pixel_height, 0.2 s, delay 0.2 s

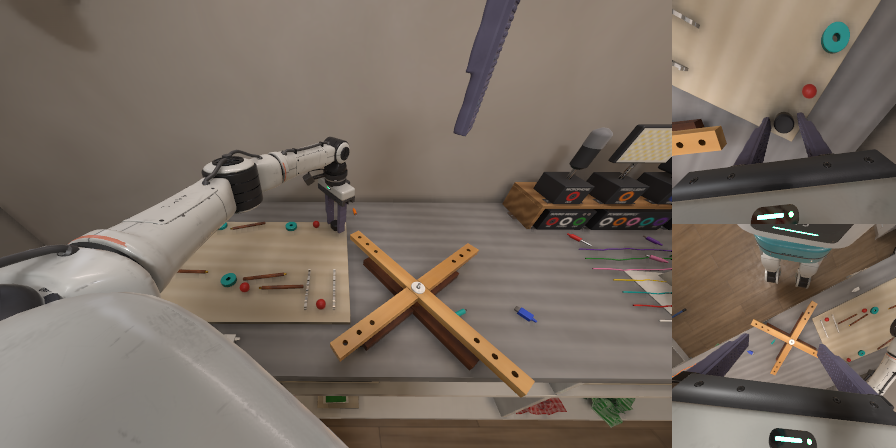R 170 54 165, 0 100 0, -81 0 58, 128. L -1 494 585, 0 100 0, -59 0 81, 50. Base. Head 36 40. Camera 528, 0 64 76, 100 0 0

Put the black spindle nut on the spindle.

R570133474 L334223034500500500460 B500500500
